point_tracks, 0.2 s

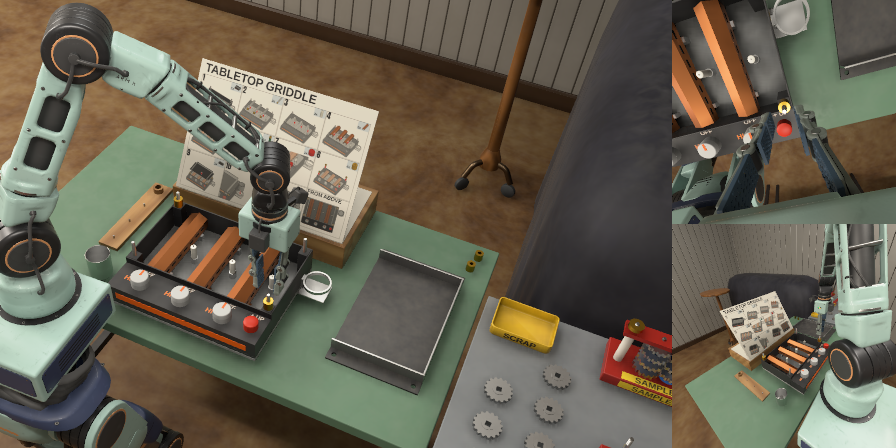R -129 107 1413, -8 71 70, 92 32 -23, 30. Base. Camera 1241, 8 -71 -70
0: (268.4, 235.0, 1.330)
1: (256.0, 274.5, 1.419)
2: (279.3, 283.4, 1.407)
base: (0.000, 0.000, 0.000)

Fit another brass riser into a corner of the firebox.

0: (268.7, 233.3, 1.327)
1: (256.0, 273.1, 1.416)
2: (279.5, 282.0, 1.404)
